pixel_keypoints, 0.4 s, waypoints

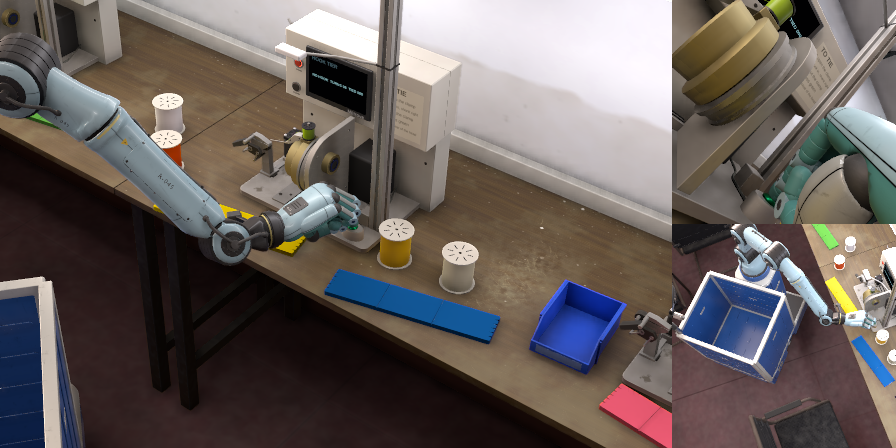R 28 -2 2024, 70 34 63, 54 -83 -16, 0, tips 25 52 95, 21 57 148, 7 52 89, -12 48 78, -27 46 71. Camera 1305, 2 -78 -62

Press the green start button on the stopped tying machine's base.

R468466502511506502517493502t500501501i499503501m500500500r500500500l500500501
